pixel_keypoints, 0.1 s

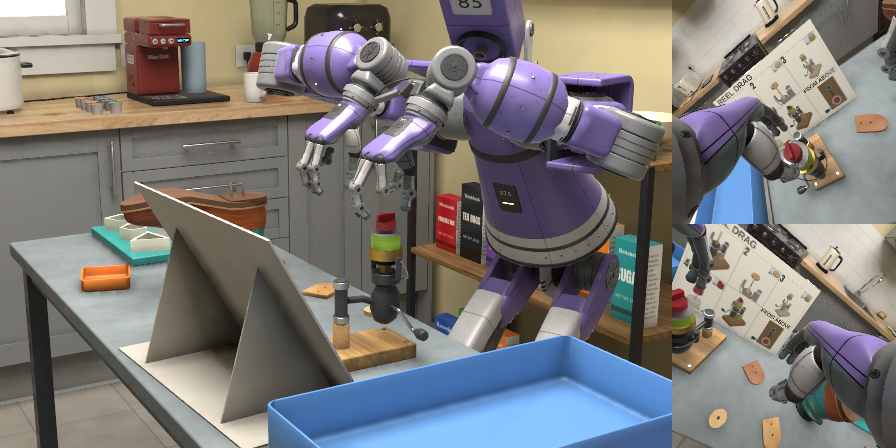R -5 -66 1693, 1 97 24, -87 12 -48, 46, tips 15 17 124, 24 77 125, 6 77 125, -10 40 66. L 75 -27 1518, 1 97 24, 87 -13 48, 59, tips 15 -13 124, 24 -87 125, 6 -87 125, -10 -40 66. Base. Camera 575, 0 -97 -24

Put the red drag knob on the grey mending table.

R496333500514436501478442499t500500500i500499500m500499500r500500499 L549360501566474499530482503t500496500i500511500m500512500r500500500 B500500500
